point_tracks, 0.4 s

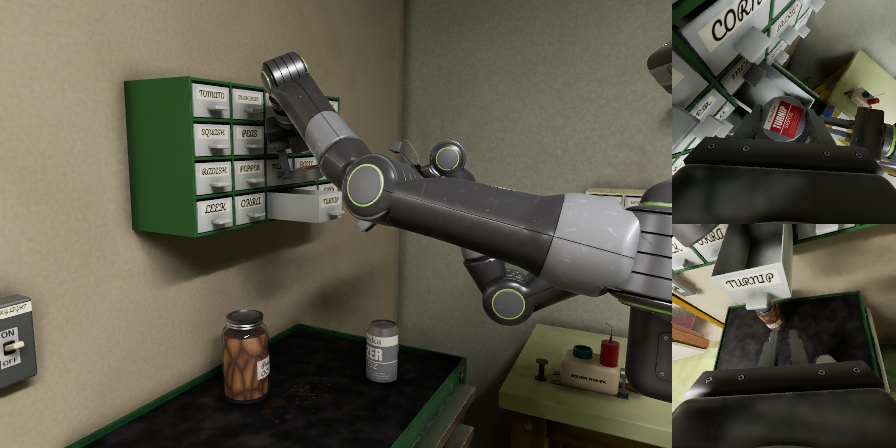R 61 2 1068, -73 61 30, 40 3 92, 14. L -59 -108 1044, 13 68 72, 99 -17 -1, 62. Camera 530, 0 -99 -16
0: (411.4, 186.3, 1.032)
1: (362.2, 223.6, 1.052)
2: (368.1, 224.1, 1.083)
10: (293.9, 118.0, 0.957)
11: (325.5, 164.5, 1.043)
12: (284.8, 171.6, 1.045)

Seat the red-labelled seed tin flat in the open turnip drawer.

0: (411.6, 186.1, 1.032)
1: (362.4, 223.4, 1.051)
2: (368.3, 224.0, 1.083)
10: (303.1, 121.5, 0.989)
11: (326.7, 170.9, 1.073)
12: (288.9, 174.7, 1.068)
